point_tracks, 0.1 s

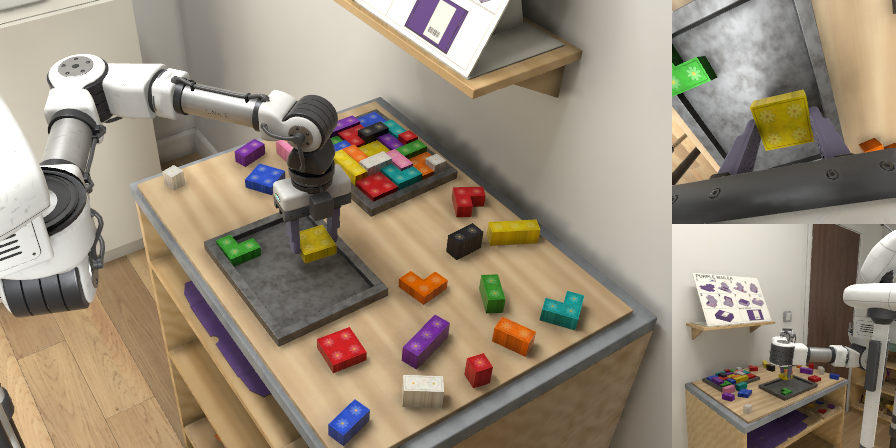R -36 24 1314, 1 75 66, 91 -28 31, 54. Base. Camera 953, 0 -76 -65
0: (311.0, 179.5, 1.235)
1: (291.6, 244.8, 1.302)
2: (333.8, 231.7, 1.325)
base: (0.000, 0.000, 0.000)

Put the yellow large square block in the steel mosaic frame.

0: (293.0, 191.1, 1.239)
1: (278.7, 256.0, 1.306)
2: (313.0, 242.2, 1.330)
